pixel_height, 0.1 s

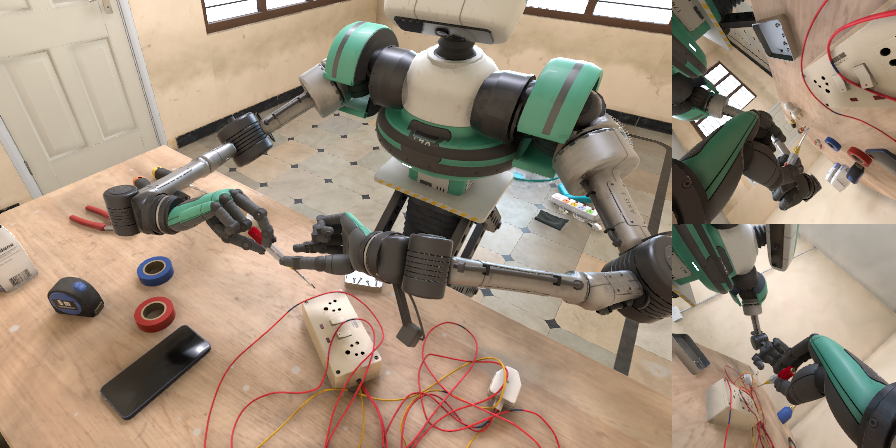R -107 407 462, 77 53 -36, 62 -77 18, 3, tips 15 36 123, 24 55 126, 4 55 125, -10 41 57, -19 37 58. L -56 418 446, -97 20 14, -21 -38 -90, 26, tips 15 -18 125, 15 -75 125, 7 -43 74, -10 -40 66, -21 -39 59. Camera 562, 1 63 78, 100 -1 0

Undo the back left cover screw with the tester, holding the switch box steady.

R262241155500500500497t503525489i496485494m501488493r500500499l501500500 L314252153500500500499t500500500i500500500m500500500r500500500l500500499
